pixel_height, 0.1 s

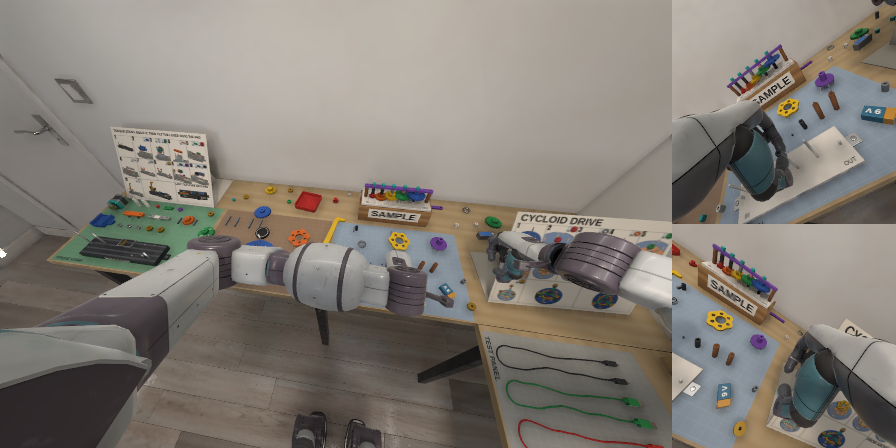R 445 561 317, 0 100 0, 15 0 99, 10, tips 24 37 133, 26 80 135, 9 54 93. L 176 648 319, -1 100 7, -14 7 -99, 0, tips 24 -43 133, 27 -70 135, 9 -56 79. Base. Head 9 50. Camera 710, 0 76 65, 100 0 0

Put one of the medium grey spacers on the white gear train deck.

R492266149t500500500i500500500m500500500 L390282038500500500500t501494498i501505497m500500501 B500500500
